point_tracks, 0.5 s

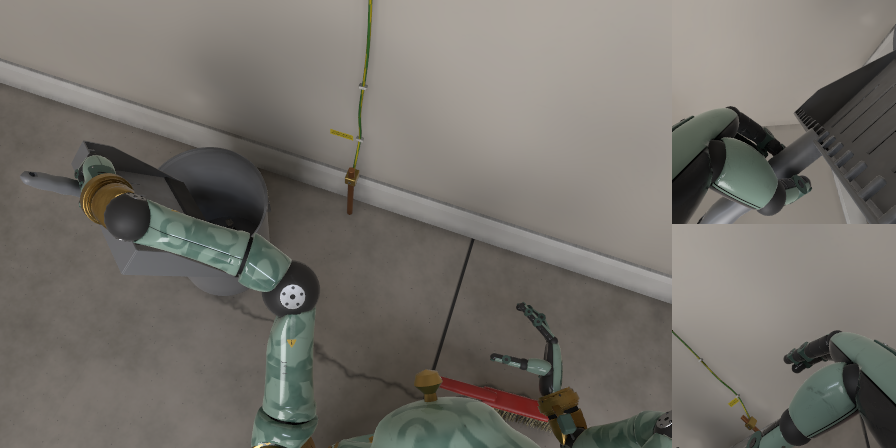R 289 180 1021, -84 -51 19, 55 -78 31, 81, tips 13 -10 103, 18 89 104, 3 90 105. L -365 -44 885, -66 31 68, 15 95 -29, 5, tips 16 -27 103, 15 -49 104, 6 -39 51. Camera 1306, 0 -42 -91
0: (575.3, 372.2, 0.998)
1: (495.1, 357.3, 1.005)
2: (523.1, 306.7, 1.036)
3: (0.013, -0.010, 0.103)
4: (0.018, 0.089, 0.104)
5: (0.003, 0.090, 0.105)
10: (115.6, 160.7, 0.803)
11: (81.0, 200.5, 0.882)
12: (80.6, 184.6, 0.889)
13: (0.016, -0.027, 0.103)
14: (0.015, -0.049, 0.104)
15: (0.006, -0.039, 0.051)

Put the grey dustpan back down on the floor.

0: (575.2, 372.2, 0.998)
1: (495.0, 357.3, 1.005)
2: (523.0, 306.7, 1.036)
10: (117.2, 157.1, 0.799)
11: (80.7, 196.0, 0.876)
12: (80.4, 183.0, 0.882)
13: (0.017, -0.053, 0.090)
14: (0.016, -0.033, 0.097)
15: (0.005, -0.038, 0.052)
